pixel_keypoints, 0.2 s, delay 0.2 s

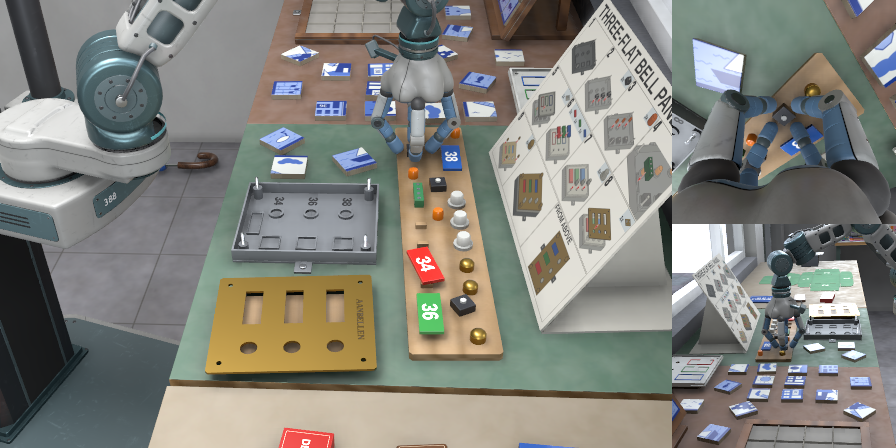R 127 -131 1342, 2 80 60, 100 0 -4, 34, tips 0 -27 158, 26 0 158, 0 26 157, -26 0 157. Base. Camera 725, -3 -80 -59

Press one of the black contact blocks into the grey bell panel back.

R580278500564378500590378500t500505500i495500500m500496500r504500500
